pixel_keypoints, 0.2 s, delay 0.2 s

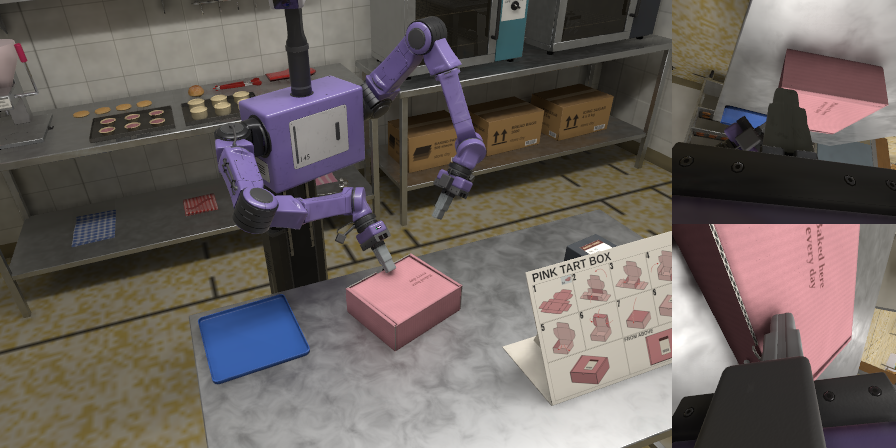R 147 119 1471, 47 88 -12, 37 -32 -87, 0. L 298 -28 1553, -41 90 17, 59 40 -70, 0. Base. Camera 1838, -7 -84 -54

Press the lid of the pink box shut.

R511519456 L619428500603486500598482500 B500500500
